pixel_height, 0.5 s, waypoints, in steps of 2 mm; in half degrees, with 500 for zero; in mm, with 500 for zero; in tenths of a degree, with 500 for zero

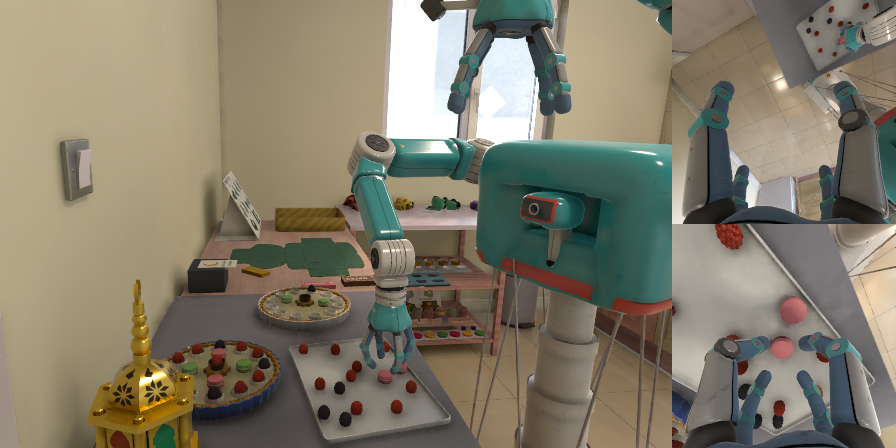R 114 463 849, 0 100 0, 31 0 -95, 47, tips 0 -30 123, 30 0 123, 0 30 123, -30 0 123. L 190 -24 544, 0 100 0, -48 0 88, 126, tips 0 73 123, 73 0 123, 0 -73 123, -73 0 123. Base. Camera 1272, 1 21 98, 100 -2 0

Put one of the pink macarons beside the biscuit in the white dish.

R385372390500500500484t500509500i492500501m500491500r509500500 L504103648
